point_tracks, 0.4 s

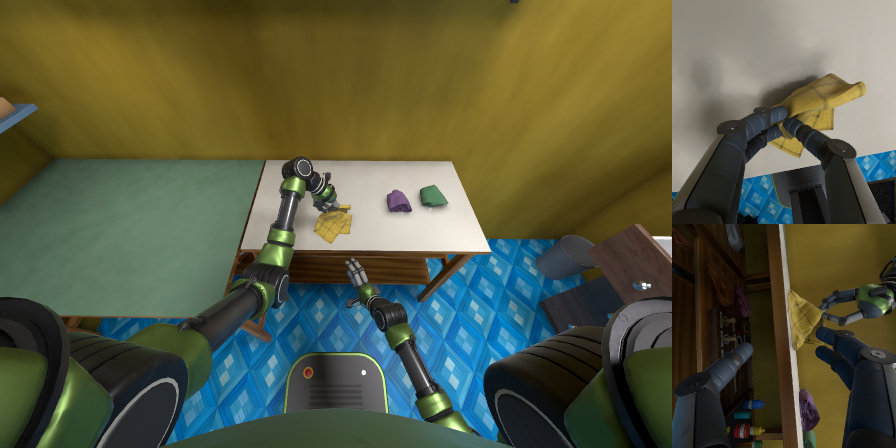R 53 168 839, -48 -68 56, 0 -64 -77, 69, tips 0 -44 146, 12 43 147, -12 43 146. L -34 -62 880, 7 38 92, 96 23 -17, 0, tips 0 8 145, 12 -5 147, -12 -7 146. Base. Head 0 54. Camera 778, 0 -58 -81
0: (367.1, 295.3, 0.772)
1: (348.5, 273.4, 0.873)
2: (349.8, 261.8, 0.804)
3: (0.000, -0.044, 0.146)
4: (0.012, 0.043, 0.147)
5: (-0.012, 0.043, 0.146)
10: (322.5, 191.8, 0.769)
11: (328.8, 207.8, 0.878)
12: (323.9, 206.7, 0.882)
13: (0.000, 0.008, 0.145)
14: (0.012, -0.005, 0.147)
15: (-0.012, -0.007, 0.146)
base: (0.000, 0.000, 0.000)
head: (-0.001, 0.948)

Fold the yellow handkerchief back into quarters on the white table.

0: (368.4, 291.3, 0.738)
1: (348.9, 269.0, 0.839)
2: (350.3, 256.5, 0.770)
4: (0.012, 0.043, 0.146)
10: (322.1, 183.1, 0.736)
11: (328.6, 200.8, 0.845)
12: (323.6, 199.7, 0.848)
13: (0.000, -0.002, 0.140)
14: (0.012, 0.004, 0.142)
15: (-0.012, 0.000, 0.142)
